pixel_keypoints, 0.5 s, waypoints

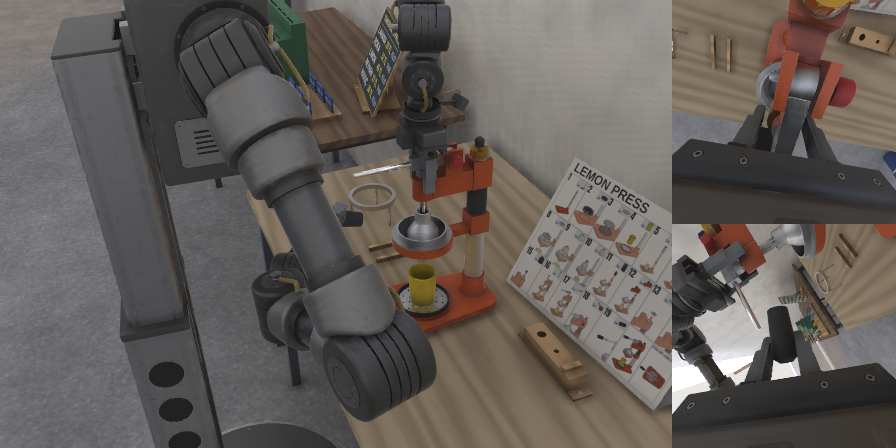R 2 -12 1230, 27 -43 86, -25 83 49, 28. L 161 -83 1322, 7 84 54, 31 50 -81, 50. Base. Camera 973, -6 -84 -54

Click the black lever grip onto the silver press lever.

R465493535487432530488446520 L585345500592446500577421500 B500500500
